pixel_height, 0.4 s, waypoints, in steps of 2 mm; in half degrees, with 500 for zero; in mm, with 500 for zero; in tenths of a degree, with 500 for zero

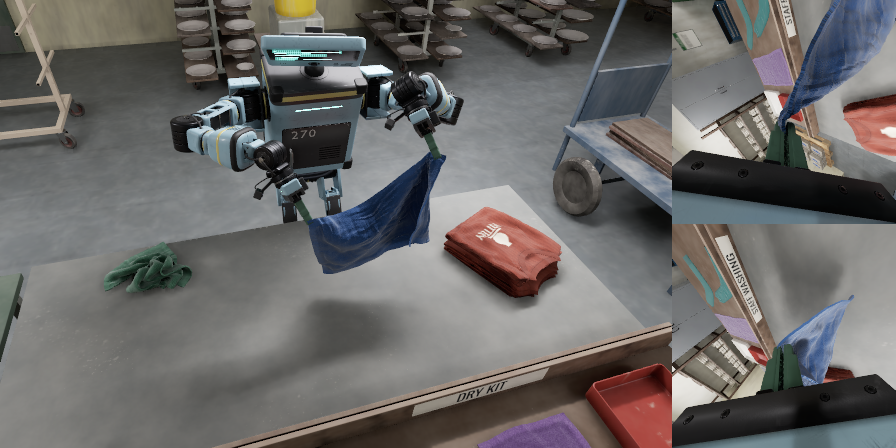R -56 849 981, 51 75 -42, -22 59 78, 2. L 293 683 1069, 39 60 -70, 33 62 71, 3. Base. Camera 2004, 2 66 75, 100 -3 0

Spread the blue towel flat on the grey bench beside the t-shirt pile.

R301217591488513512498 L439168643495479516498
